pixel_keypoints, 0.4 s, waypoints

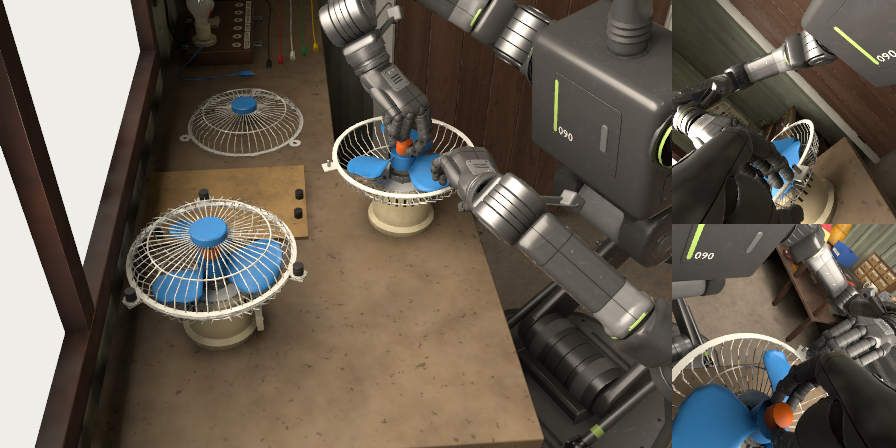R 112 -134 1281, 2 77 64, 77 40 -49, 18, tips 10 31 123, 25 63 124, 6 65 124, -10 42 56, -22 41 51. L 194 -48 1197, -16 35 92, 8 94 -34, 25, tips 15 -27 125, 21 -67 125, 5 -66 126, -12 -68 121, -27 -69 109. Base. Camera 1698, -1 -77 -64

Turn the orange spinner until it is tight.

R570281500555369502579385498t501492500i500506500m500506500r500499501l501499500 L650402500626474499622430501t500500500i500500501m500500500r499500500l500500500 B500500500
